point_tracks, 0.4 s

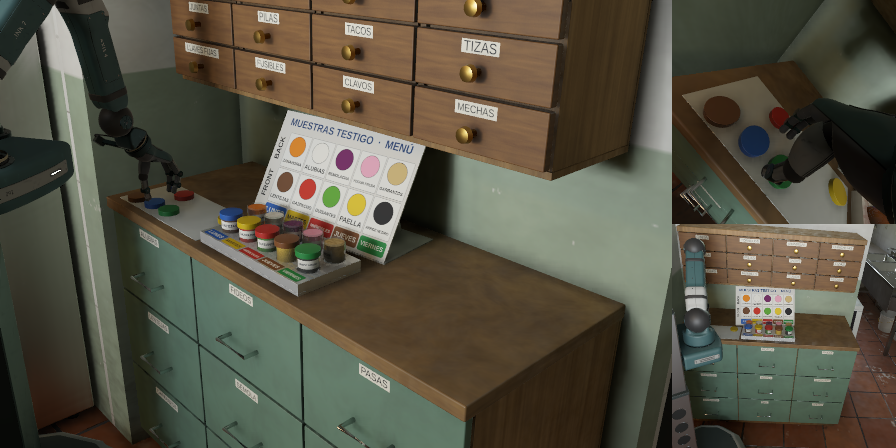R -440 -81 1786, 1 93 38, 59 -31 75, 57, tips 15 11 124, 21 83 125, 4 83 125. Base. Camera 1500, 0 -92 -38
0: (153.7, 143.8, 1.741)
1: (146.5, 194.7, 1.758)
2: (170.4, 186.2, 1.815)
3: (0.015, 0.011, 0.124)
4: (0.021, 0.083, 0.125)
5: (0.004, 0.083, 0.125)
base: (0.000, 0.000, 0.000)

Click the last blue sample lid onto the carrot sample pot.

0: (147.3, 144.7, 1.764)
1: (140.9, 195.1, 1.780)
2: (163.3, 186.2, 1.840)
3: (0.015, 0.012, 0.124)
